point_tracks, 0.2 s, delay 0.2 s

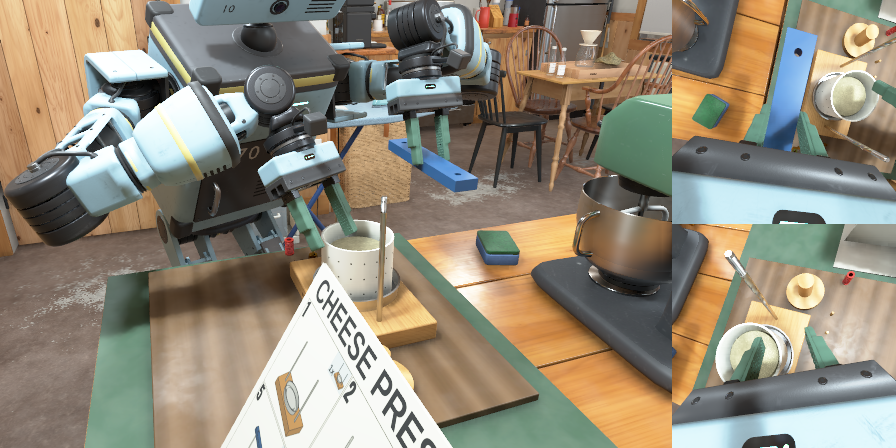R -5 13 710, 42 91 -1, -68 31 -66, 56. L 153 -110 831, 13 99 7, -94 14 -30, 37. Base. Camera 476, 0 -91 -42
0: (294.7, 153.9, 0.711)
1: (349.5, 223.9, 0.735)
2: (311.4, 241.6, 0.684)
10: (421.2, 80.3, 0.822)
11: (413.7, 157.0, 0.822)
12: (445.1, 153.4, 0.839)
base: (0.000, 0.000, 0.000)

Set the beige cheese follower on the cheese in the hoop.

0: (293.5, 189.2, 0.645)
1: (355.7, 262.9, 0.670)
2: (316.4, 286.7, 0.617)
10: (421.1, 80.2, 0.822)
11: (416.4, 156.6, 0.823)
12: (442.3, 153.6, 0.838)
